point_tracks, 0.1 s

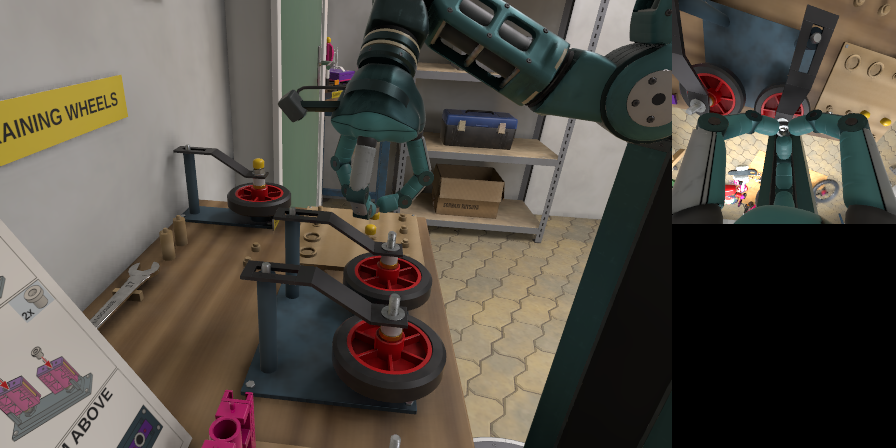R 41 -13 500, -4 90 44, 35 -40 85, 12, tips 0 -15 136, 13 7 136, -12 7 136. Base. Camera 329, 4 -90 -43
0: (379.4, 105.6, 0.448)
1: (366.1, 216.8, 0.487)
2: (374.1, 206.3, 0.514)
3: (0.000, -0.015, 0.136)
4: (0.013, 0.007, 0.136)
5: (-0.012, 0.007, 0.136)
base: (0.000, 0.000, 0.000)

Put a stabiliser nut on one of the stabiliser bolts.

0: (388.9, 108.0, 0.410)
1: (376.5, 226.2, 0.454)
2: (378.4, 218.3, 0.472)
3: (0.000, -0.012, 0.134)
4: (0.007, 0.004, 0.132)
5: (-0.006, 0.003, 0.132)
